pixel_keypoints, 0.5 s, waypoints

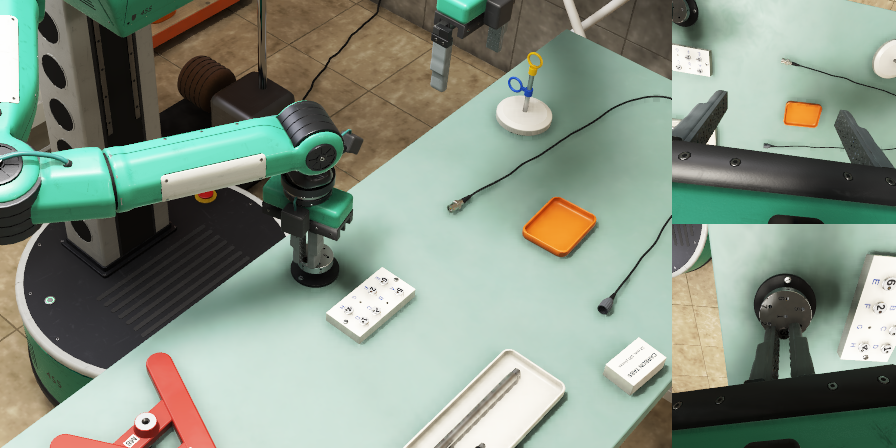R -40 43 1525, -3 72 70, 89 34 -31, 11. L 173 -215 1471, -4 71 71, 67 -51 54, 110. Camera 1150, 4 -71 -71

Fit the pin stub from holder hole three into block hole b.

R471442496463535495476543497 L641143500659225500599288500
